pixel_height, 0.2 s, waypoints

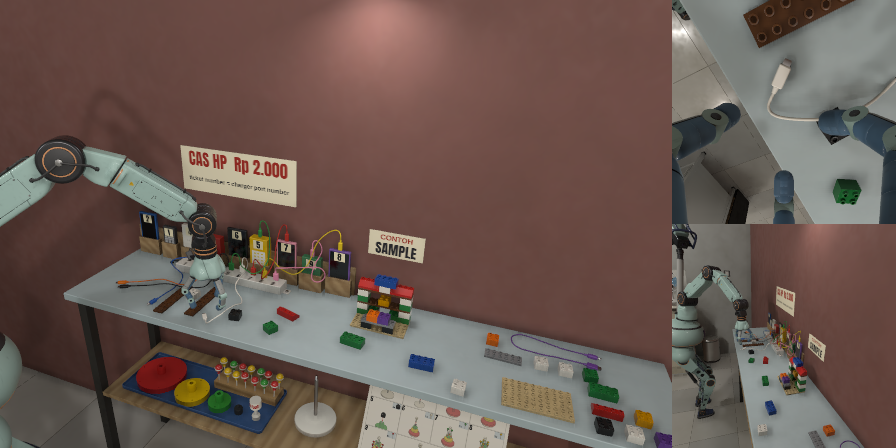R -328 754 1169, 2 100 1, 96 -2 28, 68, tips 0 -48 147, 34 19 142, -34 20 142. Base. Camera 829, 1 39 92, 100 -4 0

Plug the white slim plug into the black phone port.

R208299075500537501479t500512491i490494491m510494491 B500500500
